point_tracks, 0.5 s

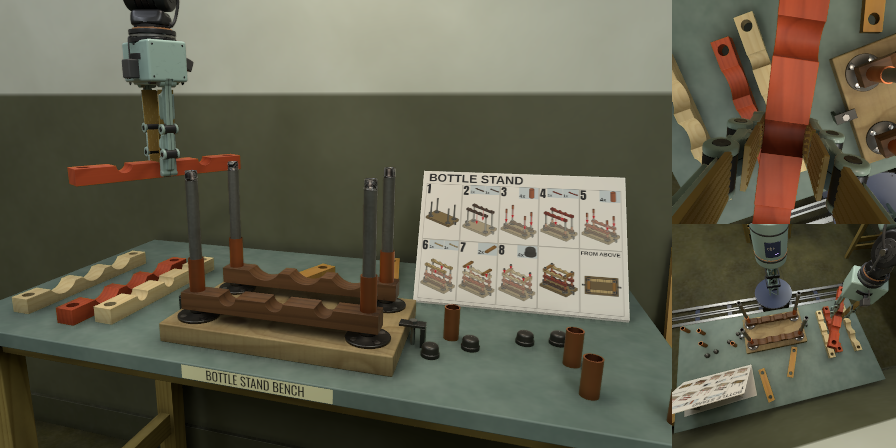R -365 -128 1076, -1 97 24, 70 18 -70, 40. Base. Camera 412, 0 -97 -23
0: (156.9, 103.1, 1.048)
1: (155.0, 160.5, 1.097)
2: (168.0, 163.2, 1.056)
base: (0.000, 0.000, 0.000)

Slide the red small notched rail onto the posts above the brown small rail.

0: (183.7, 67.7, 0.963)
1: (185.4, 131.9, 1.011)
2: (189.6, 133.1, 0.968)
